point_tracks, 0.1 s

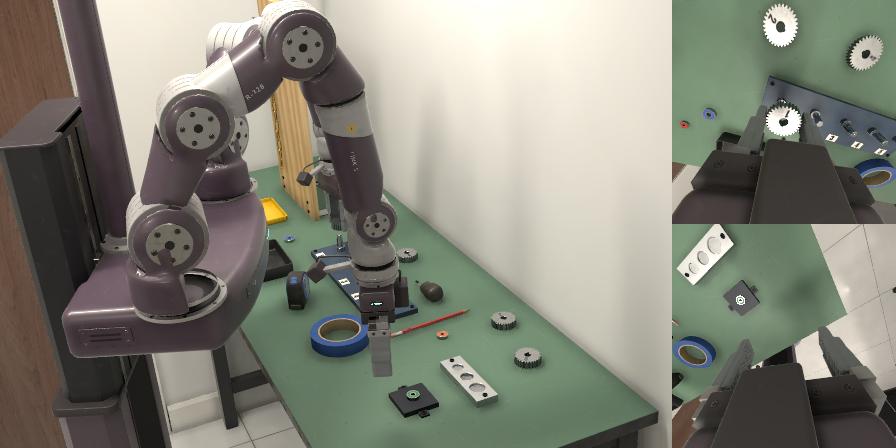R 69 189 1358, 9 90 43, -3 43 -90, 94. L 12 -7 1999, 10 90 42, 50 32 -80, 48. Base. Camera 933, -10 -90 -43
0: (374.9, 278.4, 1.307)
1: (380.4, 327.5, 1.409)
2: (381.3, 369.4, 1.307)
10: (335.0, 169.9, 1.948)
11: (348.0, 224.7, 1.972)
12: (332.7, 215.1, 2.026)
base: (0.000, 0.000, 0.000)

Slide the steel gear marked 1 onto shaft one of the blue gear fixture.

0: (374.8, 278.5, 1.307)
1: (380.4, 327.5, 1.409)
2: (381.3, 369.5, 1.307)
10: (333.7, 173.4, 1.952)
11: (344.6, 226.6, 1.983)
12: (333.4, 219.7, 2.022)
